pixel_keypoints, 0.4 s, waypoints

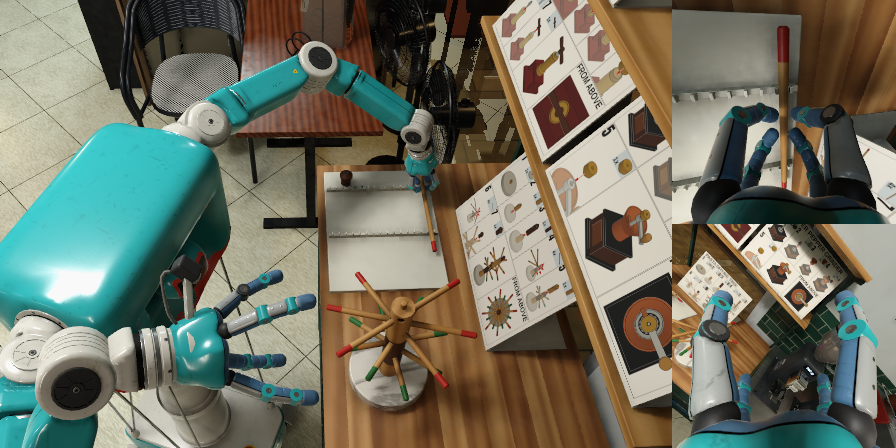R -50 121 618, 91 -9 39, 30 80 -51, 126, tips 0 -73 123, 72 0 123, 0 72 123, -72 0 123. L 238 -109 1543, 18 59 79, 66 -67 35, 23, tips 0 19 121, 17 0 121, 0 -17 121, -17 0 121. Base. Camera 2054, 2 -61 -79

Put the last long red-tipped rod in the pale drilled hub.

R342691500437578500471758500 L583408514591442515581460513t500504502i506500502m500494502r494500502 B500500500
